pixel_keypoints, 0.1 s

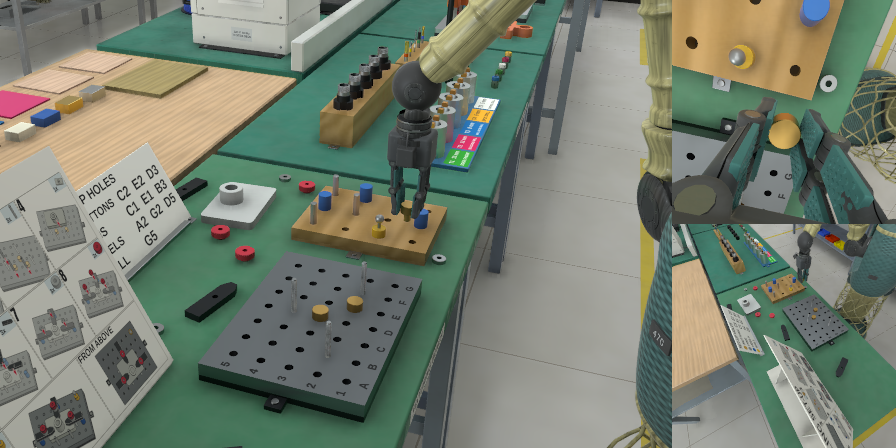R 137 -40 1485, -2 88 48, 93 19 -31, 26. Base. Camera 815, 3 -88 -48

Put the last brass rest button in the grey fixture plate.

R570381480555467480576472481 B500500500
